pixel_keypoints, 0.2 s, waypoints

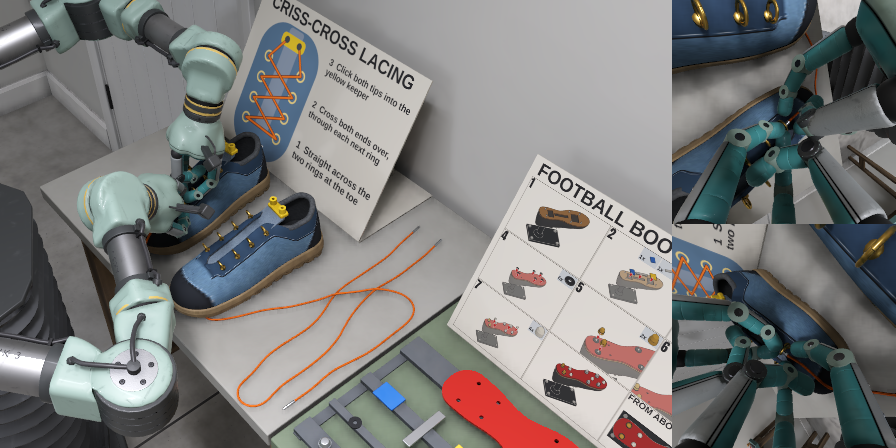R -259 -35 1347, 19 -3 98, -60 78 14, 23, tips 0 24 113, 15 9 146, -14 9 146. L -251 -50 1353, -27 81 51, -57 29 -77, 11, tips 0 -28 101, 5 -5 145, -5 -4 145. Base. Camera 1000, 0 -72 -70

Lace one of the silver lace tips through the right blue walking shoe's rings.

R313468500350455500337481500t500500498i497498501m502499501 L362361500341459499356450501t500500500i488512489m510508491 B500501500
